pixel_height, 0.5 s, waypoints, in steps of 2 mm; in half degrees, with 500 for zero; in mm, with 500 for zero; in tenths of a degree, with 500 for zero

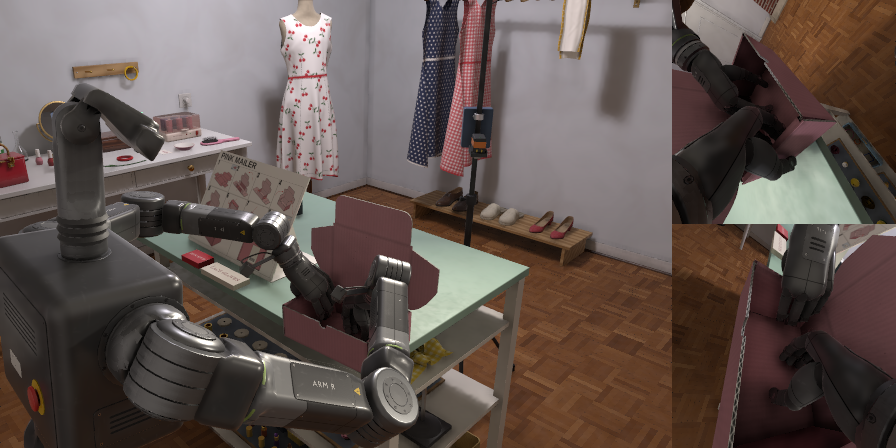R 46 698 1068, 1 100 0, -43 1 90, 47, tips 15 16 124, 21 77 126, 4 78 126, -13 78 121, -27 80 110. L -58 685 1155, 9 93 37, -76 -18 62, 29, tips 15 -28 124, 21 -73 125, 4 -70 125, -13 -65 122, -28 -62 109. Base. Camera 1516, 0 37 93, 100 0 0

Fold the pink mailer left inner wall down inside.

R356342401495500499503t500500500i501508500m500499500r500500500l499500500 L311310415500500499471t505454476i498528491m500517494r501506498l500497500 B500500501
